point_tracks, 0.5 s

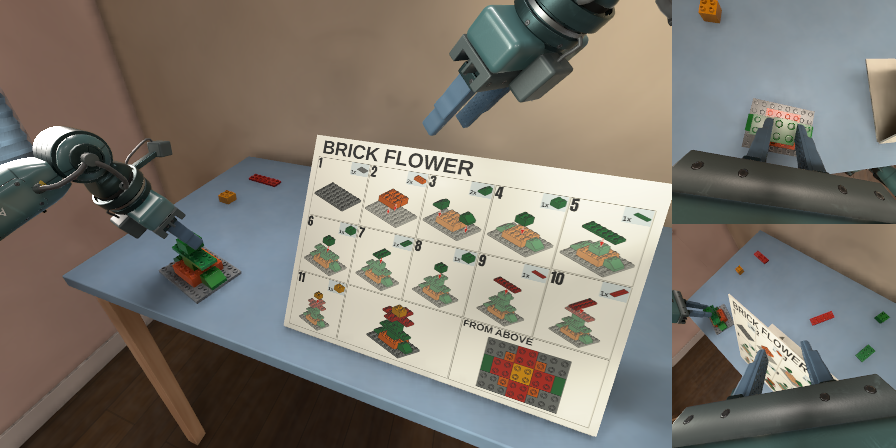R 136 -124 366, -31 37 88, 86 -29 43, 46. L -261 23 548, 28 52 81, 79 35 -50, 30. Base. Head -11 35. Camera 421, 0 -82 -57
0: (542.1, 22.3, 0.261)
1: (430.5, 122.0, 0.352)
2: (469.8, 113.6, 0.380)
10: (131.7, 196.1, 0.451)
11: (194.9, 241.6, 0.535)
12: (179.0, 230.9, 0.560)
base: (0.000, 0.000, 0.000)
head: (-0.199, 0.612)

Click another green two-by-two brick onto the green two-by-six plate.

10: (135.0, 202.0, 0.456)
11: (191.5, 242.9, 0.549)
12: (185.2, 238.6, 0.559)
head: (-0.197, 0.611)
